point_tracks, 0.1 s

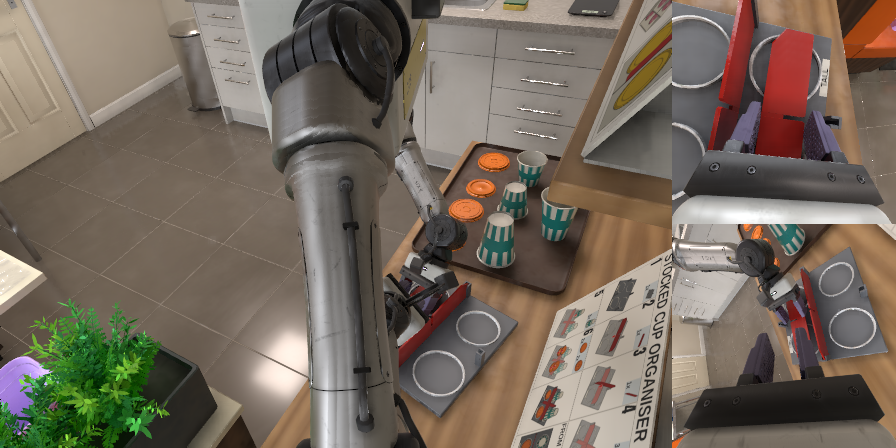R 120 127 840, 39 -7 92, 63 75 -21, 29. L 164 175 1071, -41 90 12, -71 -40 58, 54. Base. Camera 896, -11 -75 -65
0: (384.6, 315.1, 0.730)
1: (396.1, 286.6, 0.845)
2: (415.1, 309.2, 0.835)
10: (434.8, 253.9, 1.057)
11: (397.4, 295.2, 1.093)
12: (424.7, 312.1, 1.050)
base: (0.000, 0.000, 0.000)

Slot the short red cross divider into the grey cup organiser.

0: (384.4, 314.9, 0.730)
1: (396.0, 286.5, 0.845)
2: (414.9, 309.1, 0.835)
10: (434.3, 240.9, 1.034)
11: (398.1, 285.2, 1.067)
12: (424.5, 300.2, 1.024)
